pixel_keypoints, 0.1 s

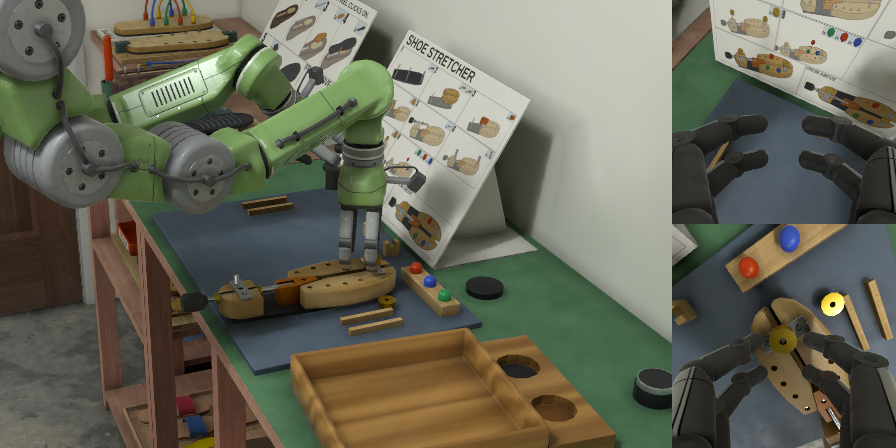R 36 44 1659, -2 90 43, -10 42 -90, 36, tips 19 -26 147, 18 26 147, -18 26 147, -18 -25 146. L -16 -108 1818, 43 47 77, 75 29 -60, 28, tips 18 22 130, 18 -21 130, -18 -22 131, -18 22 131. Base. Camera 816, 2 -90 -43

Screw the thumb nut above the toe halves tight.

R527436495517535495533560495i500500500m500500500r500500500 L455339500501406499477393501t500500500i500500500m500500500r500500500 B500500500
